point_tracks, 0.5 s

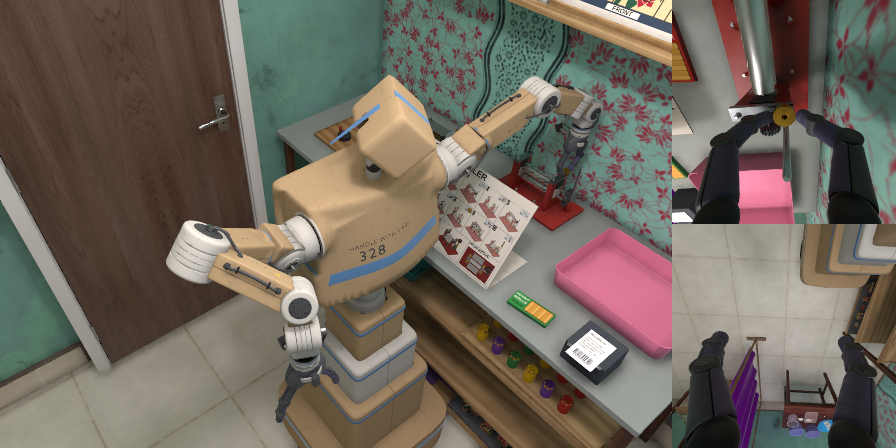R -60 376 1220, 1 72 69, 80 -43 43, 126, tips 0 -74 146, 0 74 147. L 769 -181 1876, 1 72 69, 83 -39 39, 26, tips 0 22 145, 0 -20 145. Base. Camera 1345, -2 -72 -69
0: (304.6, 366.4, 1.137)
1: (279.2, 415.7, 1.189)
2: (334.4, 378.1, 1.251)
3: (0.000, -0.074, 0.146)
4: (0.000, 0.074, 0.147)
10: (575.8, 138.9, 1.793)
11: (570.1, 166.2, 1.885)
12: (560.9, 171.0, 1.867)
13: (0.000, 0.022, 0.145)
14: (0.000, -0.020, 0.145)
base: (0.000, 0.000, 0.000)

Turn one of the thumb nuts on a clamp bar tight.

0: (304.8, 366.3, 1.137)
1: (279.3, 415.6, 1.189)
2: (334.5, 378.0, 1.251)
10: (575.4, 138.9, 1.793)
11: (563.1, 164.1, 1.894)
12: (567.9, 173.5, 1.857)
13: (0.000, 0.023, 0.146)
14: (0.000, -0.023, 0.146)
